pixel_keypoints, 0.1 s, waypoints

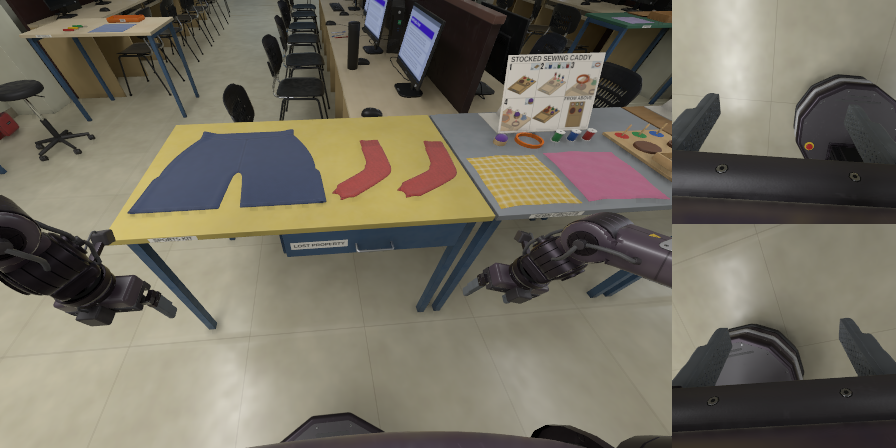R 378 176 657, -14 55 83, 98 19 5, 95. L -387 177 519, 0 60 80, 100 -7 5, 110. Base. Head -5 48. Camera 751, 0 -67 -75

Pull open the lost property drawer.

R671579524615587528653608529 L260596500 B500500500 E498501
